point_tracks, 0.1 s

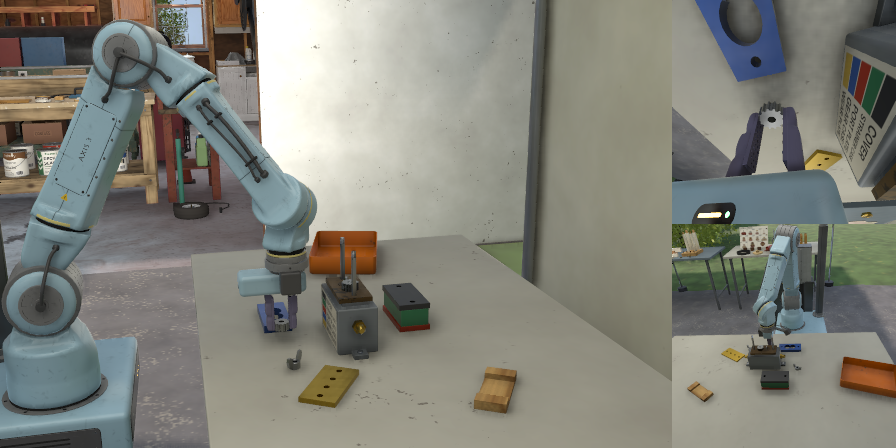R -76 155 1216, 2 96 27, 98 -7 20, 23. Camera 1292, -2 -97 -25
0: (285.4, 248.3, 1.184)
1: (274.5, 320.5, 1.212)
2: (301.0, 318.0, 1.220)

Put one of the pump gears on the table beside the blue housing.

0: (285.2, 258.3, 1.188)
1: (277.6, 329.9, 1.217)
2: (297.7, 327.9, 1.223)
